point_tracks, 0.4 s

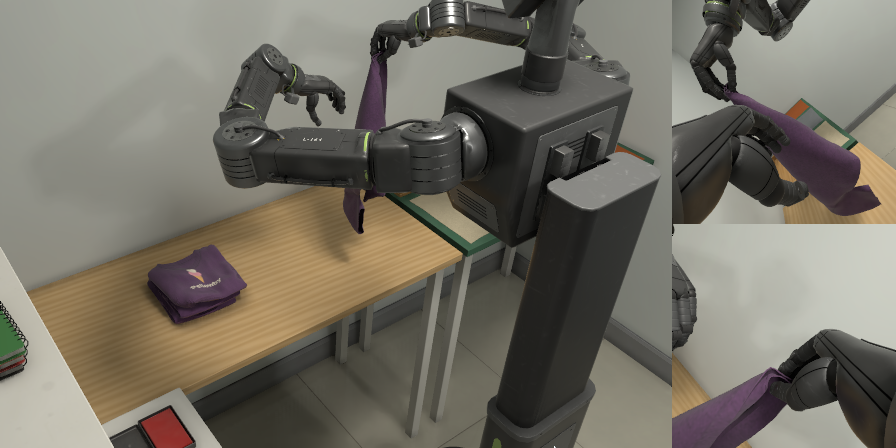R 96 -370 1588, -30 62 72, -72 -64 26, 0, tips 14 37 103, 17 49 106, 3 47 105, -10 41 102, -23 43 92. L -15 -237 1547, 24 68 70, -82 52 -23, 43, tips 12 -12 104, 18 -67 105, 3 -68 105, -10 -68 102, -23 -70 92. Base. Camera 1181, 3 -81 -59
0: (397.6, 12.2, 1.502)
1: (381.5, 59.9, 1.586)
2: (374.9, 54.6, 1.591)
3: (0.014, 0.037, 0.103)
4: (0.017, 0.049, 0.106)
5: (0.003, 0.047, 0.105)
6: (-0.010, 0.041, 0.102)
7: (-0.023, 0.043, 0.092)
10: (313.7, 68.2, 1.463)
11: (315.9, 121.2, 1.539)
12: (339.9, 107.0, 1.554)
13: (0.012, -0.012, 0.104)
14: (0.018, -0.067, 0.105)
15: (0.003, -0.068, 0.105)
16: (-0.010, -0.068, 0.102)
17: (-0.023, -0.070, 0.092)
base: (0.000, 0.000, 0.000)

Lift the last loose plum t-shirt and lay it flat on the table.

0: (397.7, 12.1, 1.501)
1: (381.6, 59.8, 1.586)
2: (374.9, 54.6, 1.591)
3: (0.015, 0.052, 0.096)
4: (0.016, 0.035, 0.101)
5: (0.004, 0.042, 0.103)
10: (309.6, 65.9, 1.438)
11: (308.9, 121.1, 1.512)
12: (334.7, 104.8, 1.534)
13: (0.012, -0.006, 0.104)
14: (0.018, -0.072, 0.105)
15: (0.003, -0.072, 0.105)
16: (-0.010, -0.072, 0.102)
17: (-0.023, -0.074, 0.092)
